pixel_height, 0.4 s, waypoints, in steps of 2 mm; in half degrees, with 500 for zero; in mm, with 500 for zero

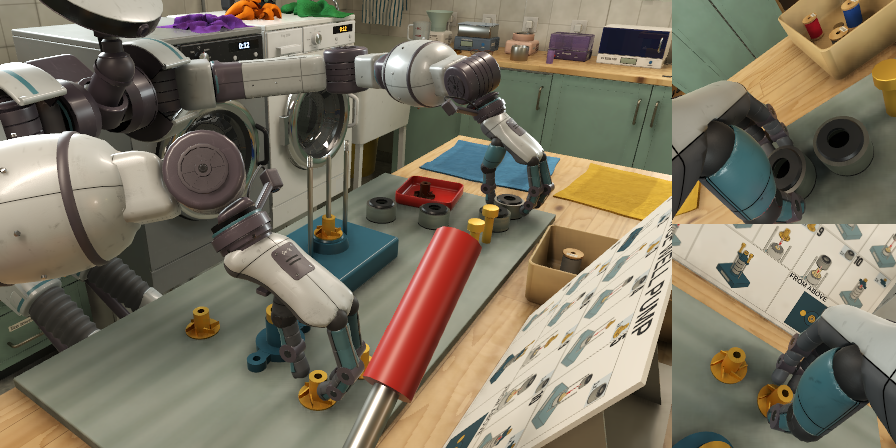R -18 423 490, 3 100 -1, 82 -3 -57, 23, tips 21 36 153, 33 80 155, 9 80 155. L 351 429 1004, 0 100 0, -81 0 58, 51, tips 21 -22 153, 34 -94 154, 9 -93 154. Camera 1374, 1 44 90, 100 -1 0

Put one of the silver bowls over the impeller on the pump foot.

R315370475500500500501t500500500i500500499m500500500 L510188484500500500484t502473494i499514498m500513497
